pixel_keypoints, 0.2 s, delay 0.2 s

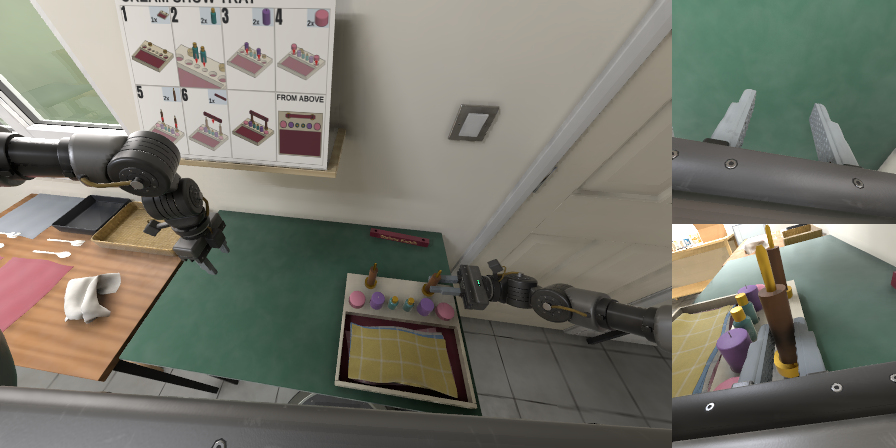R 278 170 634, -98 -2 21, 16 -75 65, 21. L -302 91 575, 0 66 75, 15 -74 65, 55. Base. Head 3 49. Camera 1444, 0 -66 -75

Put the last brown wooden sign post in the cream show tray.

R643594501597603492595574511 L361506500
